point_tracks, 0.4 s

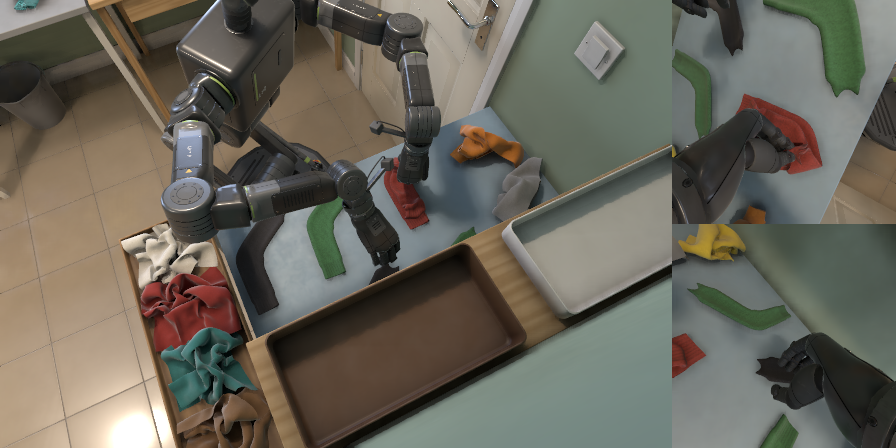R 106 50 994, 3 40 92, 66 68 -31, 30, tips 15 24 124, 21 70 125, 4 69 125, -12 70 122, -27 72 109. L 186 -152 1139, 9 -13 99, 10 -99 -14, 0, tips 17 -38 125, 23 -52 126, 5 -49 125, -13 -47 122, -27 -49 110. Base. Camera 1043, -3 -40 -92
0: (383.7, 224.2, 0.884)
1: (372.3, 236.8, 1.002)
2: (386.8, 251.5, 0.986)
3: (0.015, 0.024, 0.124)
4: (0.021, 0.070, 0.125)
5: (0.004, 0.069, 0.125)
6: (-0.012, 0.070, 0.122)
7: (-0.027, 0.072, 0.109)
10: (406.3, 167.4, 1.020)
11: (403.4, 163.7, 1.137)
12: (402.5, 171.0, 1.140)
13: (0.017, -0.038, 0.125)
14: (0.023, -0.052, 0.126)
15: (0.005, -0.049, 0.125)
16: (-0.013, -0.047, 0.122)
17: (-0.027, -0.049, 0.110)
base: (0.000, 0.000, 0.000)

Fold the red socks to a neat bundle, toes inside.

0: (383.6, 224.2, 0.884)
1: (372.3, 236.8, 1.002)
2: (386.9, 251.5, 0.986)
3: (0.015, 0.024, 0.125)
10: (406.7, 180.3, 1.032)
11: (402.4, 172.3, 1.147)
12: (401.9, 179.6, 1.151)
13: (0.019, -0.072, 0.110)
14: (0.019, -0.032, 0.118)
15: (0.004, -0.042, 0.121)
16: (-0.013, -0.048, 0.122)
17: (-0.028, -0.050, 0.110)
